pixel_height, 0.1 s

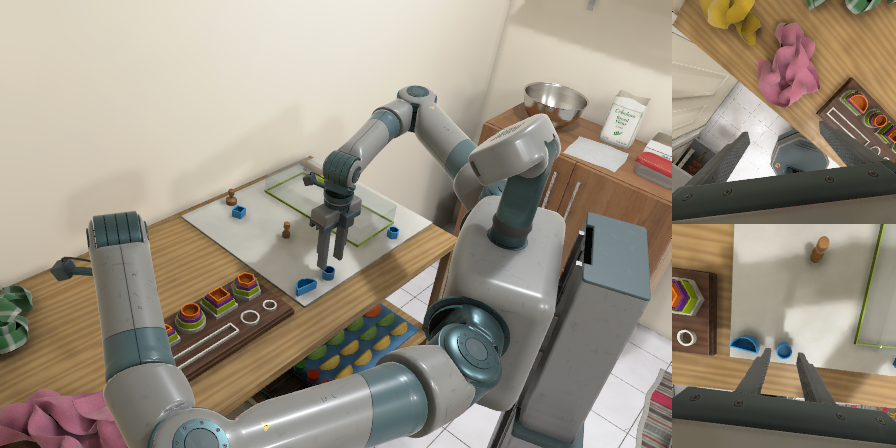R 91 956 1199, 0 100 0, 68 0 73, 47. L -239 797 679, 1 100 0, -13 0 99, 128. Base. Camera 1023, 6 58 81, 99 -11 0

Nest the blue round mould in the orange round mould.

R329263050500500500500 L133366226 B500500500
